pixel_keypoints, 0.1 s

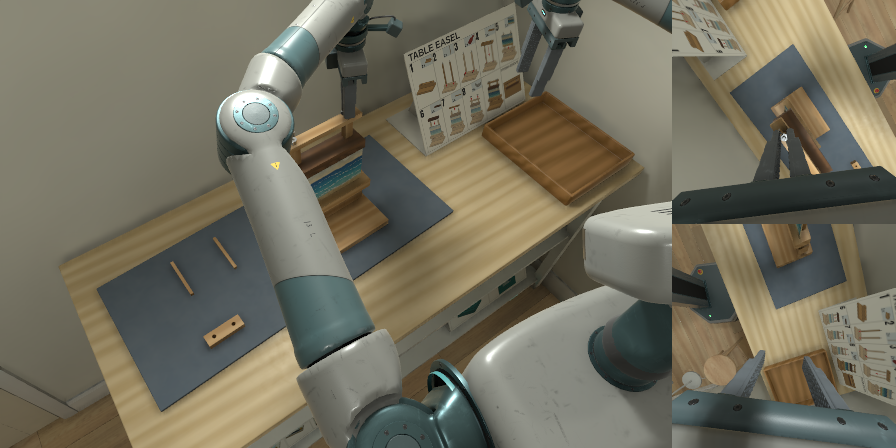R 412 -310 1024, 1 57 82, -13 -81 57, 69. L 26 -247 1035, 2 55 84, 17 82 -54, 12. Base. Camera 1061, -1 -57 -82

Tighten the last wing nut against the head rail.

R712205500 L511259501510332504513324497 B500500500
